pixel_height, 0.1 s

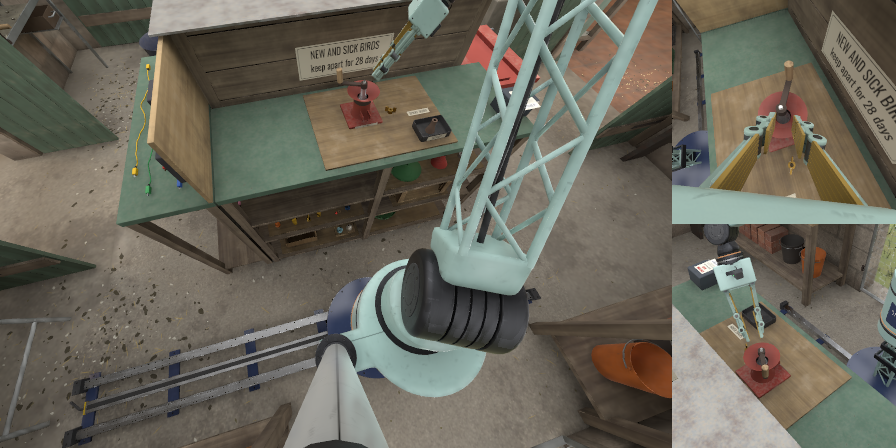R 160 510 851, -56 83 -4, 16 15 97, 33. Camera 703, 0 91 41, 100 0 0

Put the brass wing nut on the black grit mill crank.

R387075170496498480500
